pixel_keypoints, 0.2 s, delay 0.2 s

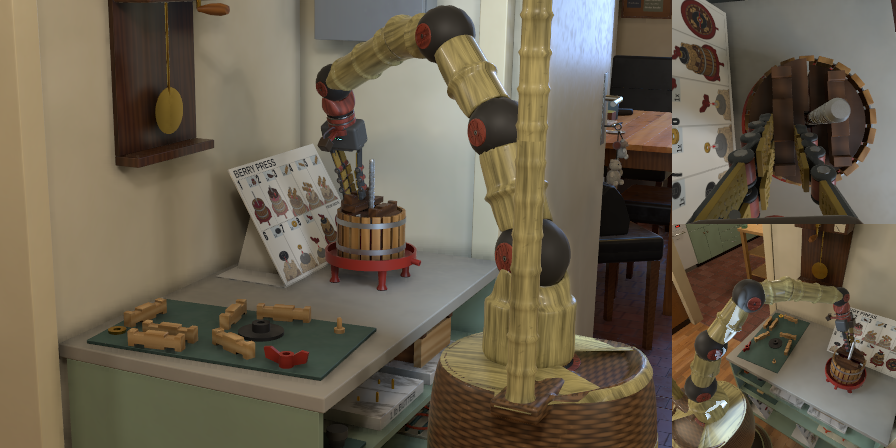R 44 -78 2437, 17 84 52, 87 12 -48, 19. Base. Camera 715, 0 -97 -24

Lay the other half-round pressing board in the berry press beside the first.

R509391501514457500521459504 B500500500
